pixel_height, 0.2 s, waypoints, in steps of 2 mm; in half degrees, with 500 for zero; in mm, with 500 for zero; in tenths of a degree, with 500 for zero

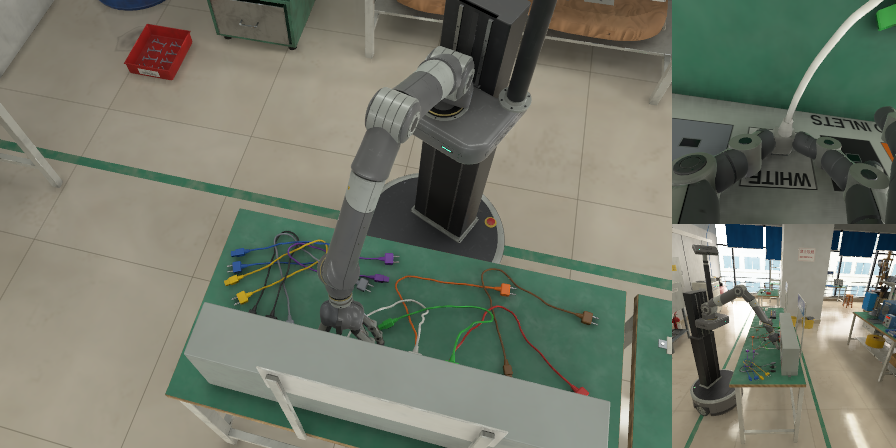R -56 1601 522, 2 92 -38, 99 -6 -9, 15, tips 0 -20 174, 30 94 177, 0 18 177, -30 95 176. Base. Camera 2471, -4 87 49, 100 5 0

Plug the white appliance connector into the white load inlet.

R344346435500500500487t500504499i500500500m500493498r500499500 B500500500
